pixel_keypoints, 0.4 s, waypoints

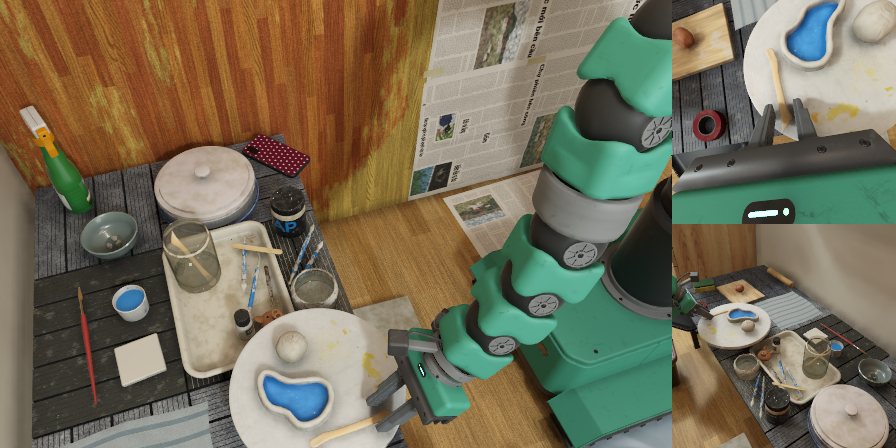R 62 253 755, -58 65 49, -31 -74 60, 26. Camera 1234, -1 -63 -78

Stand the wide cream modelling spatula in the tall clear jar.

R603712507
